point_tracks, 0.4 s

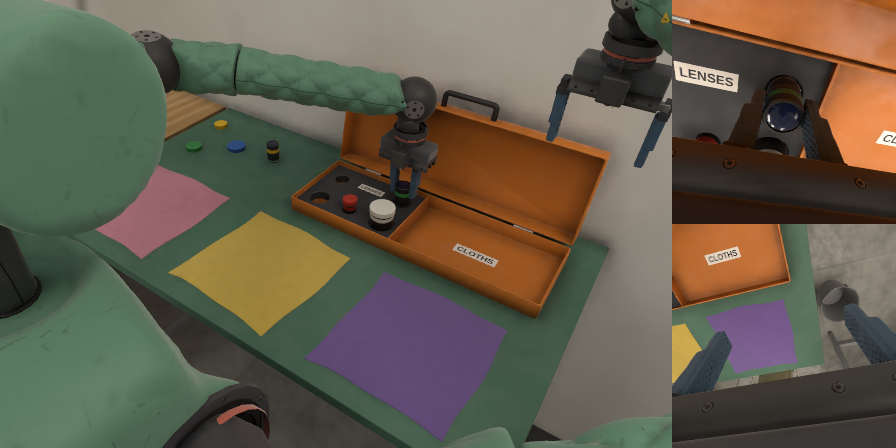R 369 -114 745, -1 78 63, 82 37 -44, 110. L 147 -76 1139, -1 78 63, 82 37 -44, 35. Camera 714, 1 -78 -63
0: (625.2, 60.9, 0.670)
1: (549.1, 129.8, 0.773)
2: (644.2, 157.3, 0.716)
10: (408.3, 139.4, 1.064)
11: (413.9, 192.2, 1.127)
12: (391.8, 183.6, 1.151)

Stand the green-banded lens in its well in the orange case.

0: (625.1, 60.9, 0.670)
1: (549.1, 129.9, 0.773)
2: (644.2, 157.3, 0.716)
10: (408.1, 142.7, 1.069)
11: (412.7, 194.7, 1.133)
12: (392.6, 186.9, 1.155)
